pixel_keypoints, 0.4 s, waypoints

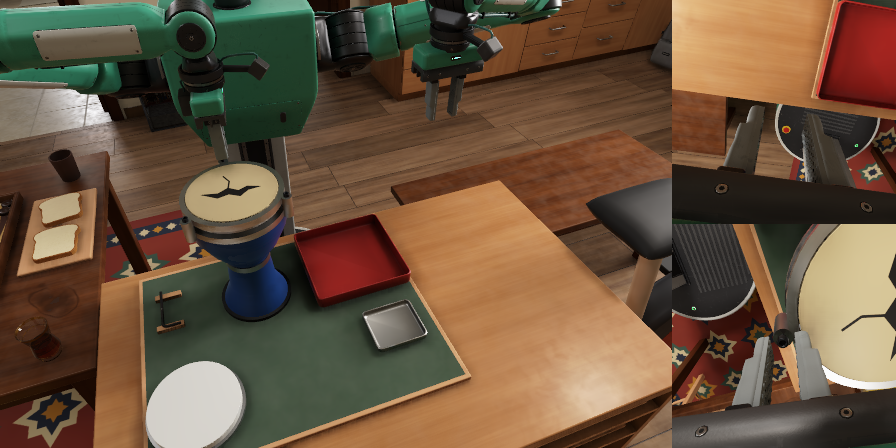R -204 -134 813, 4 73 68, 20 66 -72, 18. L 191 -206 831, 4 73 68, -95 23 -19, 32. Base. Camera 753, -4 -74 -68

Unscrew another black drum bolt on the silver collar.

R415321420433408432422431426 L612231500 B500500500
